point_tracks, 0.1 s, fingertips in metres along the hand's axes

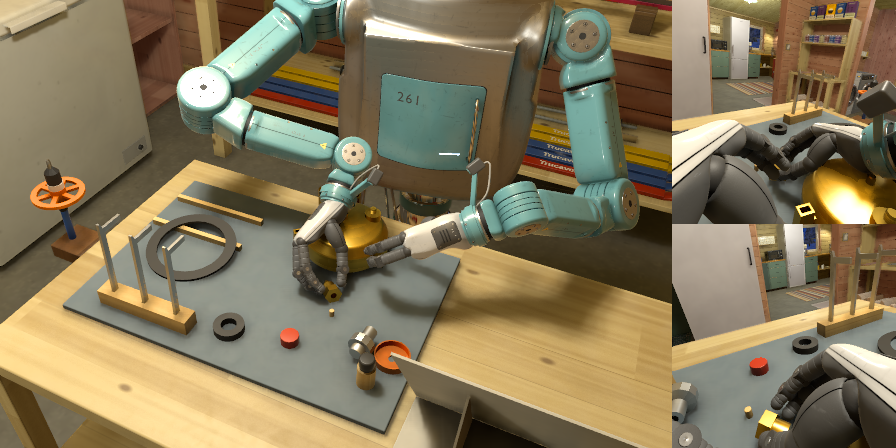R -11 97 1068, 28 96 -8, -93 25 -29, 23, tips 15 28 124, 21 65 125, 4 66 126. L 89 34 1069, -56 17 81, 73 -36 58, 66, tips 15 -6 124, 21 -87 125, 4 -88 125. Base. Camera 792, 1 -77 -64
0: (308.7, 212.6, 1.077)
1: (340.4, 278.0, 1.074)
2: (316.6, 284.9, 1.062)
3 thumb: (0.015, 0.028, 0.124)
4 index: (0.021, 0.065, 0.125)
5 middle: (0.004, 0.066, 0.126)
10: (437.7, 232.2, 0.972)
11: (405.4, 233.8, 1.094)
12: (369.9, 253.3, 1.044)
13 thumb: (0.015, -0.006, 0.124)
14 index: (0.021, -0.087, 0.125)
15 middle: (0.004, -0.088, 0.125)
base: (0.000, 0.000, 0.000)

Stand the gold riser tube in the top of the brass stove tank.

0: (309.6, 211.7, 1.071)
1: (343.0, 277.1, 1.073)
2: (314.0, 285.4, 1.059)
3 thumb: (0.015, 0.023, 0.124)
4 index: (0.021, 0.070, 0.125)
5 middle: (0.004, 0.071, 0.126)
10: (437.7, 232.3, 0.972)
11: (405.4, 233.9, 1.094)
12: (370.0, 253.3, 1.044)
13 thumb: (0.015, -0.007, 0.125)
15 middle: (0.004, -0.086, 0.125)
